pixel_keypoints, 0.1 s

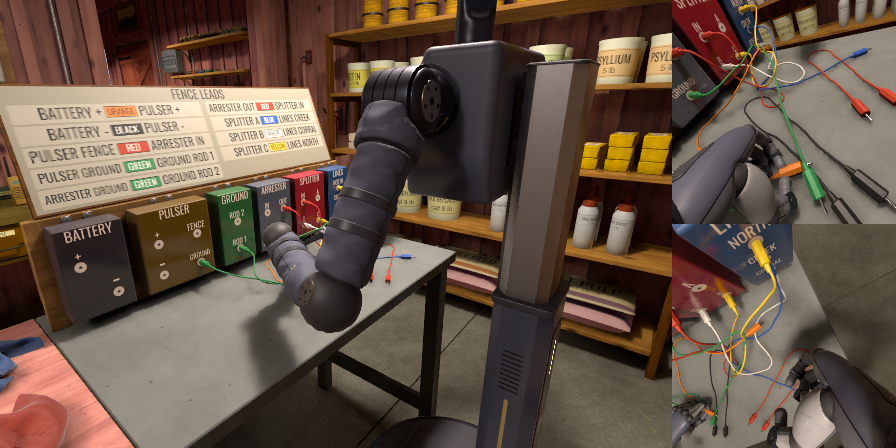R 118 -105 1199, -32 72 -62, 6 67 74, 16, tips 17 25 106, 17 69 108, 7 43 74, -10 41 66, -22 39 59. L -51 171 999, 31 91 29, -2 31 -95, 1, tips 18 -34 106, 19 -57 108, 7 -44 67, -10 -41 60, -21 -41 54. Base. Camera 471, -2 -95 -31

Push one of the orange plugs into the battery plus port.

R545414500536441497536457503t500500500i500501500m500500500r500500499l500500500 L465535500480597504480593496t502487493i503513493m500500497r500499497l500500498 B500500500
